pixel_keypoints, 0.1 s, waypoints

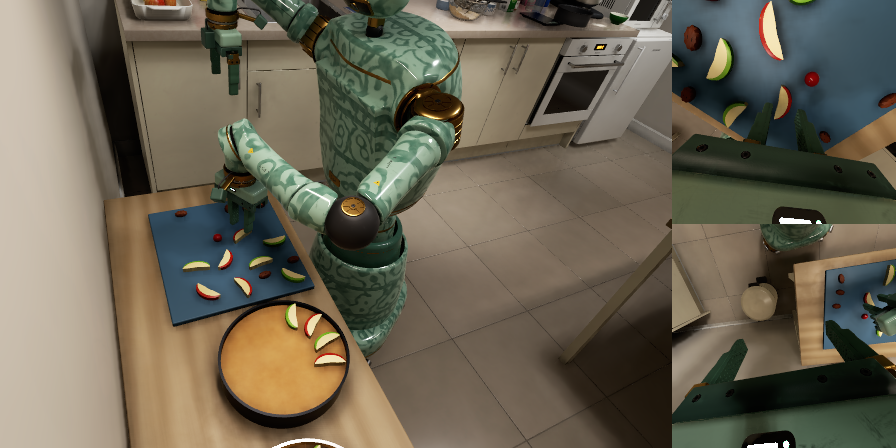R -265 -345 1008, -14 75 65, 50 62 -60, 110. L -215 -3 963, -14 75 64, -82 -45 35, 32. Base. Camera 704, 14 -75 -65

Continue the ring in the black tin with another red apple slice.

L405440509398497507413510510 B500500500
